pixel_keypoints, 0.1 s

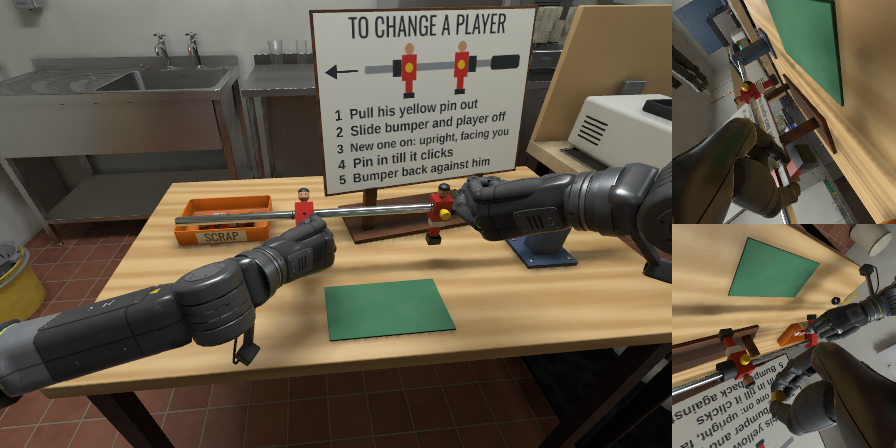R 201 -49 458, -10 -51 85, -81 54 23, 6, tips 16 35 124, 24 57 126, 7 55 125, -10 43 56, -22 42 51. L -51 18 544, -12 -38 91, -99 5 -11, 11, tips 15 -28 124, 16 -63 126, 7 -45 63, -10 -42 56, -22 -41 51. Camera 436, 0 -81 -59

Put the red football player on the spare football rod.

R691515500646441501634452498t502522491i496483492m499494497r500500500l500500500 L471570498462515500474514498t502482494i502517494r500500500l500500500
